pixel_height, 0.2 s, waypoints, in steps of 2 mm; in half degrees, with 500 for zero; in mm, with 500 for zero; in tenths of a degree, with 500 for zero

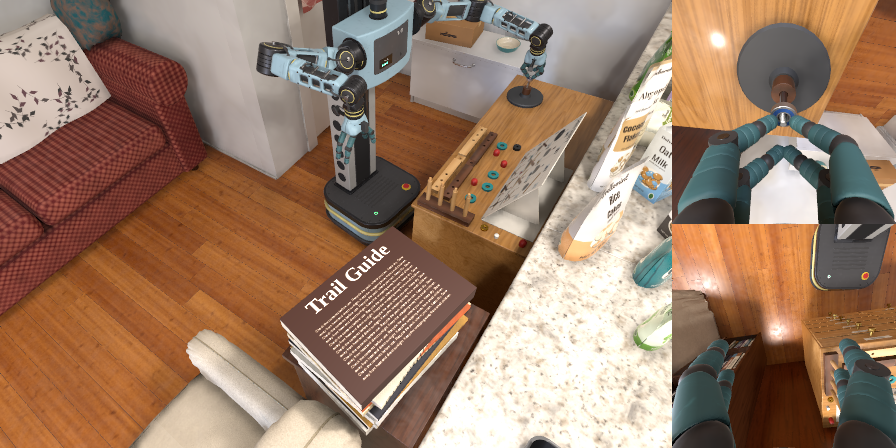R -10 980 1130, 0 100 0, 70 0 72, 112, tips 19 -66 131, 19 66 131, -19 66 131, -19 -66 131. L 782 1161 1770, 17 94 30, -88 0 48, 11, tips 18 13 131, 19 -14 132, -19 -6 130, -19 6 130. Base. Camera 1972, -6 77 63, 100 8 0

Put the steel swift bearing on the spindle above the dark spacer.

R355147496 L531072403500500500489t500492497i500513495m500507497r500492497 B500500500
